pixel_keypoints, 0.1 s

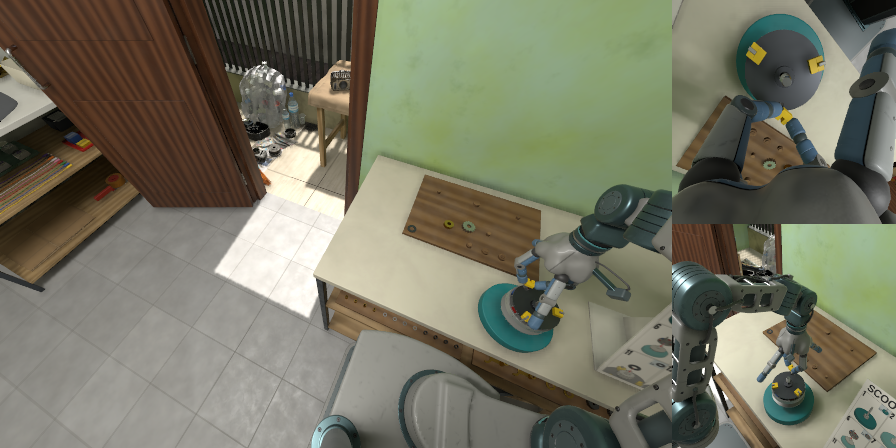R 479 140 627, -5 63 78, -88 -40 27, 15, tips 0 -17 158, 121 0 141, 0 17 158, -121 0 141. Base. Camera 1543, 0 -56 -83

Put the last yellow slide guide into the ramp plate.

R733552491700593496690587489t500502500i500500500m500497499r500500500 B500500500
